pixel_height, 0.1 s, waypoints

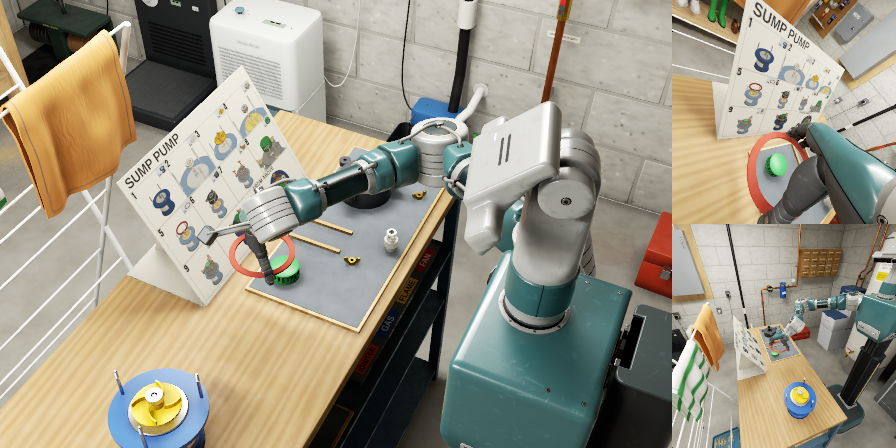R -148 1036 989, 5 100 4, -32 -2 95, 96, tips 15 -18 120, 21 111 121, 5 112 122, -12 108 122, -28 102 103. Base. Camera 1194, -1 70 72, 100 1 0

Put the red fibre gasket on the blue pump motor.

R235274177500497501500t498505502i499493502m500498501r501496501l500502499 B500500500
